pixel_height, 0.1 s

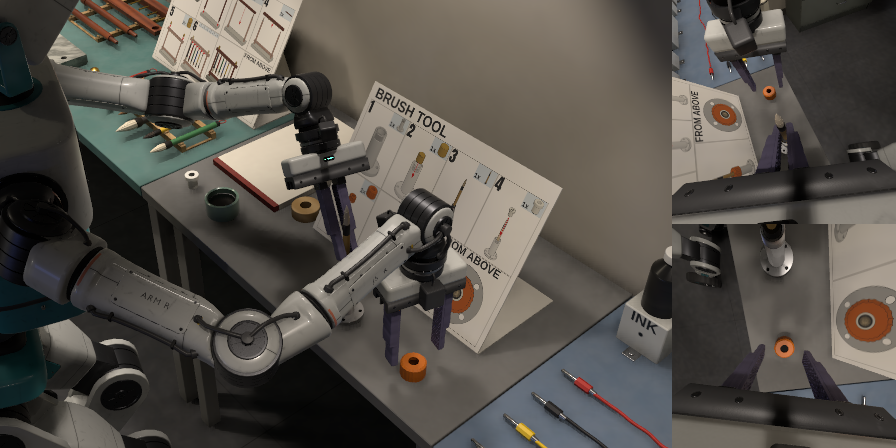R 123 1015 944, 0 100 0, 91 0 42, 70. L 18 935 1078, 24 82 -52, -91 0 -42, 10. Camera 1075, 0 63 77, 100 0 0

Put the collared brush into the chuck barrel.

R414346060 L346253135500500500490
